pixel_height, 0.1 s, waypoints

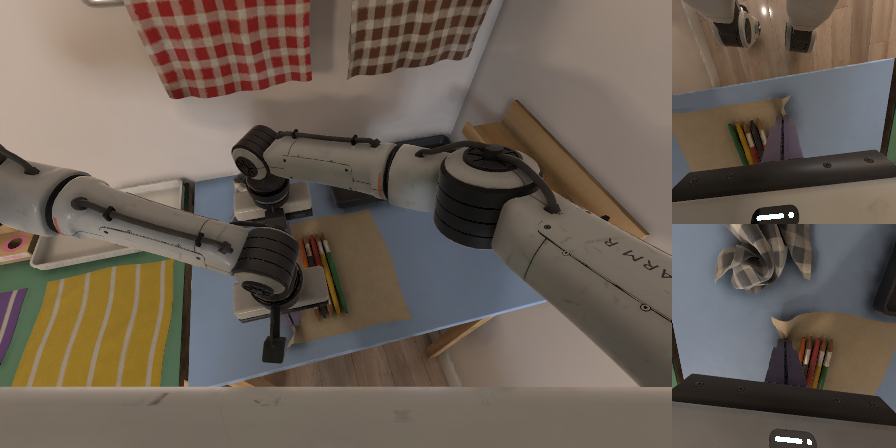R -108 558 318, 1 100 -4, 98 0 22, 2. L -80 556 164, -1 100 5, -98 0 -22, 2. Base. Head 0 56. Camera 574, 0 83 56, 100 0 0

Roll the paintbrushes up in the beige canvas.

R283246016500499501503 L290317019500499499498 B500500500 E499499
